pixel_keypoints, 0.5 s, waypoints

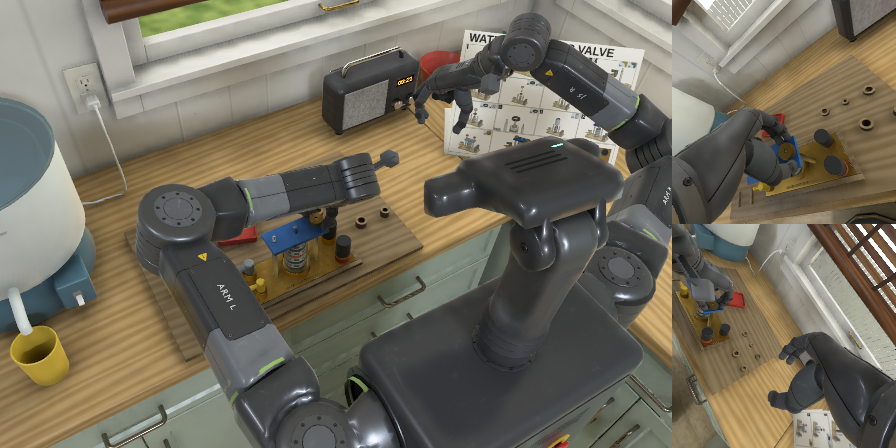R 196 -193 1097, -4 65 76, -88 -39 29, 52, tips 15 13 124, 24 80 125, 6 81 125, -10 40 66, -22 39 60. L -37 -13 1126, -5 65 75, 65 59 -47, 32, tips 15 -23 124, 23 -70 125, 6 -70 125, -10 -40 60, -22 -40 55. Base. Camera 994, 5 -65 -75

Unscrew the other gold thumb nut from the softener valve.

R614265500t500500500i500499500m500500500r500500500l500500500 L481423500477501500483479500t500494501i500507500m500507501r500500506l501501505 B500500500
